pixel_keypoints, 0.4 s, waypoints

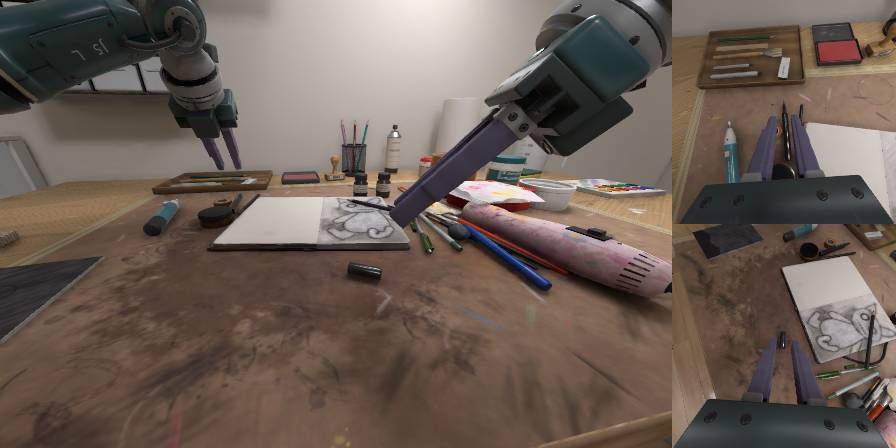R 66 -17 209, -60 61 52, 35 -38 85, 22. L -210 -120 438, -14 44 89, 98 -9 20, 20. Head 35 24. Camera 159, 0 -91 -41

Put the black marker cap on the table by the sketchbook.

done
